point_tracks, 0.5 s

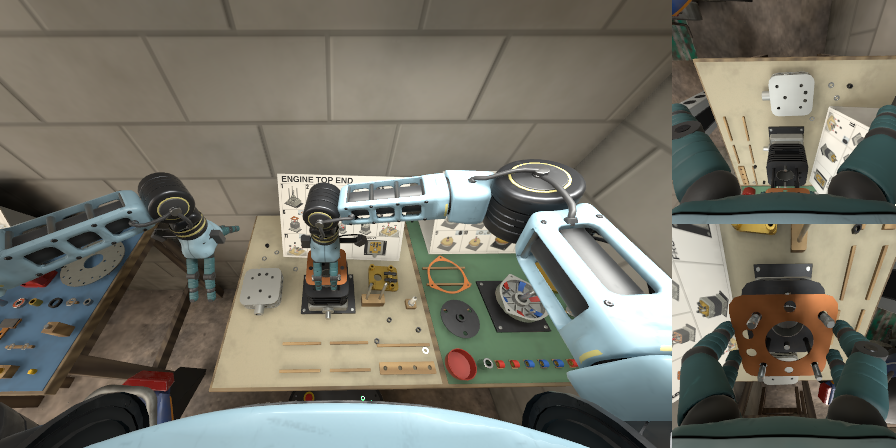R -25 107 583, -1 63 78, 1 78 -63, 100, tips 19 -58 132, 19 58 132, -19 58 132, -19 -58 132. L -286 93 552, 0 62 78, 1 -78 62, 112, tips 19 94 113, 19 -95 113, -19 -93 114, -19 94 113. Base. Head 0 52. Camera 1525, 0 -62 -79
0: (324.1, 237.4, 0.490)
1: (325.9, 244.6, 0.621)
2: (325.2, 286.0, 0.546)
3: (0.019, -0.058, 0.132)
4: (0.019, 0.058, 0.132)
5: (-0.019, 0.058, 0.132)
6: (-0.019, -0.058, 0.132)
10: (195.2, 232.0, 0.458)
11: (227.1, 238.8, 0.593)
12: (209.3, 286.5, 0.511)
13: (0.019, 0.094, 0.113)
14: (0.019, -0.095, 0.113)
15: (-0.019, -0.093, 0.114)
16: (-0.019, 0.094, 0.113)
base: (0.000, 0.000, 0.000)
head: (-0.001, 0.901)

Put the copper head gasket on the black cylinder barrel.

0: (324.8, 248.1, 0.526)
1: (326.3, 255.0, 0.652)
2: (325.8, 289.9, 0.586)
3: (0.019, -0.053, 0.133)
4: (0.019, 0.049, 0.134)
5: (-0.019, 0.049, 0.134)
6: (-0.019, -0.049, 0.134)
10: (195.2, 232.0, 0.458)
11: (227.2, 238.8, 0.593)
12: (209.3, 286.5, 0.511)
15: (-0.019, -0.094, 0.113)
